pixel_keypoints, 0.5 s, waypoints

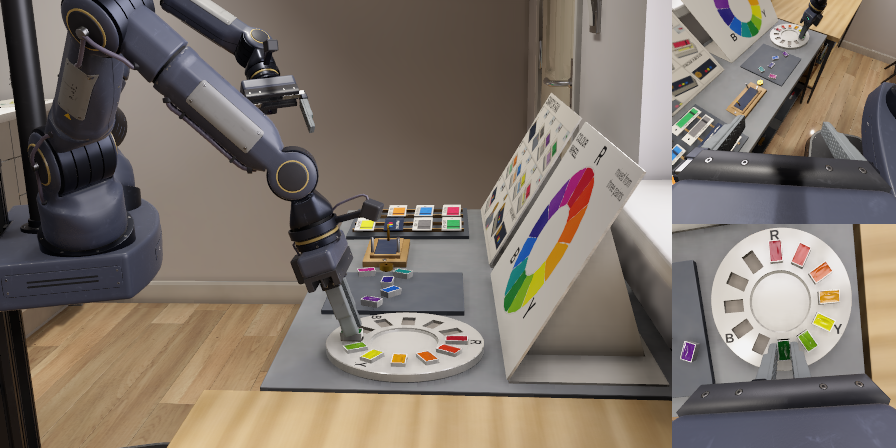R 20 137 1134, 35 92 18, -17 25 -95, 18. L -108 -187 1623, 29 82 -50, -94 16 -29, 110. Camera 453, -4 -97 -25

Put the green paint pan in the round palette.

R483535502515649495512657510 L430292500413364500476351500
